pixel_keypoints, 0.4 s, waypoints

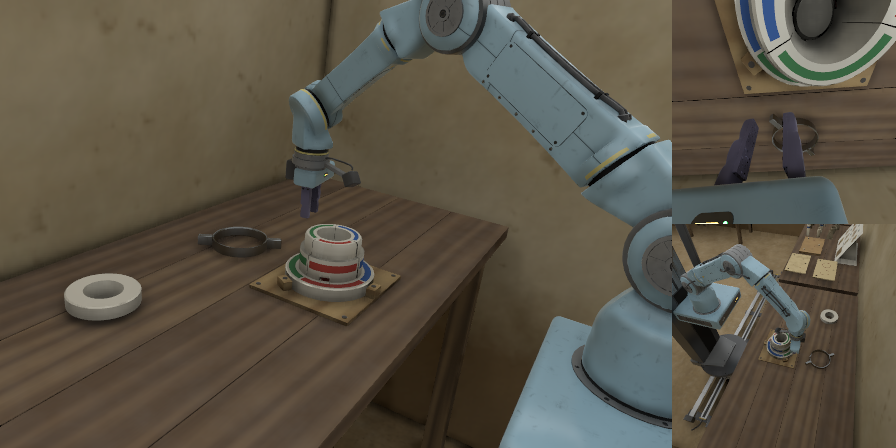R -56 -26 1051, -10 93 35, -36 29 -89, 30. Base. Camera 1238, 10 -93 -37

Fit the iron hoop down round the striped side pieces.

R443422567439499564439513565 B500500500
